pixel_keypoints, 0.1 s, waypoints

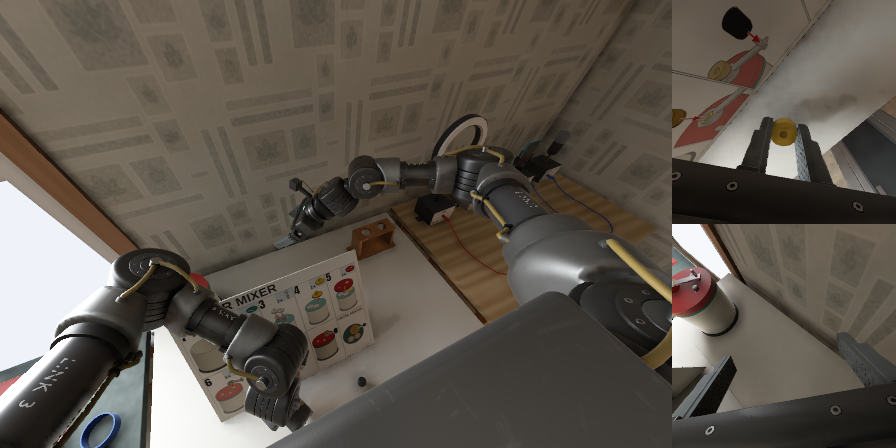R -141 12 692, -71 36 61, 20 -72 66, 110. L -105 429 563, 0 67 74, 81 44 -40, 25. Base. Camera 741, 0 -67 -74

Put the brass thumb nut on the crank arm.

R477480499442532500457481500 L431745406446763430439753413 B500500500
